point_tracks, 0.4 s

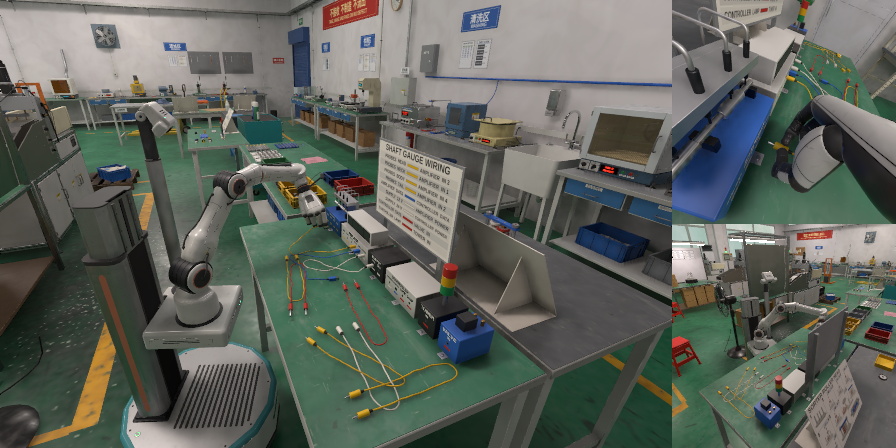R -58 16 1635, 27 82 50, 32 42 -85, 0, tips 26 51 155, 26 79 156, 10 64 88, -14 61 79, -31 60 72. Base. Camera 1554, 0 -91 -42
0: (315.8, 205.4, 1.574)
1: (322.6, 225.4, 1.643)
2: (323.7, 227.2, 1.626)
3: (0.026, 0.051, 0.155)
4: (0.026, 0.079, 0.156)
5: (0.010, 0.064, 0.088)
6: (-0.014, 0.061, 0.079)
7: (-0.031, 0.060, 0.072)
base: (0.000, 0.000, 0.000)

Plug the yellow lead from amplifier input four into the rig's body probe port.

0: (316.2, 205.3, 1.574)
1: (323.3, 225.1, 1.643)
2: (324.7, 226.7, 1.626)
3: (0.028, 0.058, 0.152)
4: (0.027, 0.072, 0.153)
5: (0.010, 0.064, 0.089)
6: (-0.015, 0.062, 0.079)
7: (-0.031, 0.059, 0.072)
